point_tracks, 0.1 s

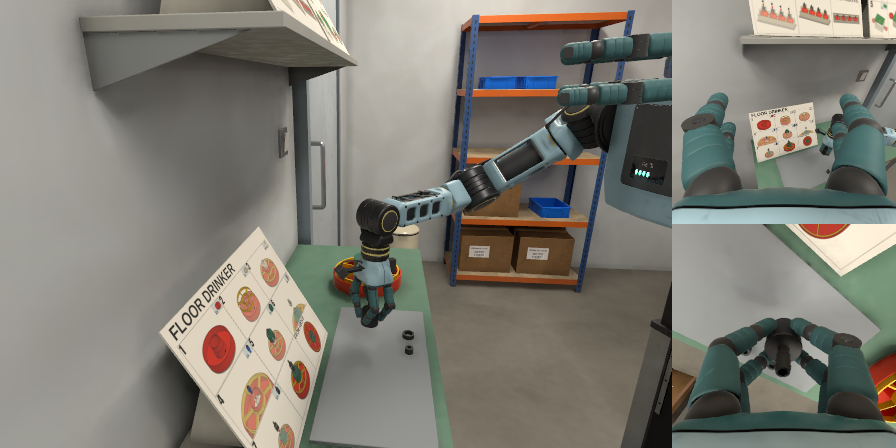R 74 196 924, -5 95 30, -47 -29 84, 13, tips 19 -15 130, 19 14 130, -19 14 130, -19 -15 130. L 238 -149 422, -89 -7 45, 45 -30 84, 112, tips 19 66 131, 19 -66 131, -19 -66 131, -19 66 131. Base. Camera 560, -1 -95 -31
0: (373.1, 261.8, 0.888)
1: (373.1, 316.1, 0.910)
2: (365.1, 309.1, 0.938)
3: (0.019, -0.015, 0.130)
4: (0.019, 0.014, 0.130)
5: (-0.019, 0.014, 0.130)
6: (-0.019, -0.015, 0.130)
10: (731.0, 61.2, 0.368)
11: (571.8, 74.0, 0.477)
12: (575.0, 73.8, 0.367)
13: (0.019, 0.066, 0.131)
14: (0.019, -0.066, 0.131)
15: (-0.019, -0.066, 0.131)
16: (-0.019, 0.066, 0.131)
base: (0.000, 0.000, 0.000)

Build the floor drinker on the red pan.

0: (379.4, 249.5, 0.919)
1: (371.9, 301.0, 0.945)
2: (366.2, 296.9, 0.960)
3: (0.018, -0.003, 0.125)
4: (0.019, -0.004, 0.122)
5: (-0.019, -0.004, 0.122)
6: (-0.019, 0.004, 0.122)
10: (730.5, 60.7, 0.369)
11: (571.7, 73.9, 0.478)
12: (575.0, 73.3, 0.367)
